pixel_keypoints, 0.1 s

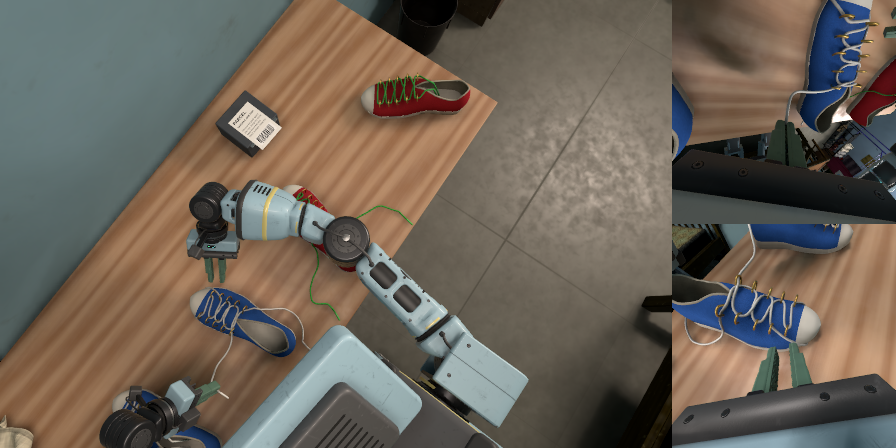R -288 127 1103, -7 84 54, -100 -5 -6, 16. L -269 358 995, 49 -8 87, 45 -83 -32, 1. Base. Camera 1175, 1 -19 -98

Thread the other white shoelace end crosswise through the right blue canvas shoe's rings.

R371514504384574505369574504 L332779500378740501376747499 B500500500
